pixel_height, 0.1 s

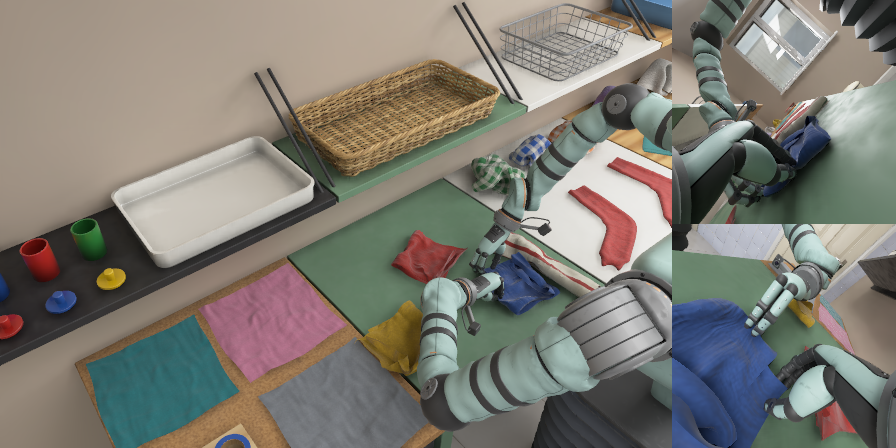R 326 1015 1016, 1 100 -1, -87 1 -50, 22, tips 12 21 105, 18 56 105, 3 56 105. L 330 1009 921, 44 84 31, -68 54 -49, 0, tips 9 -34 104, 16 -42 105, 2 -43 107. Base. Camera 1028, -3 65 76, 100 4 0

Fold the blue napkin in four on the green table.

R487268011500500500490t500505500i500495500m500495500 L497295019500500500500t505481493i500512495m502509495 B500500500
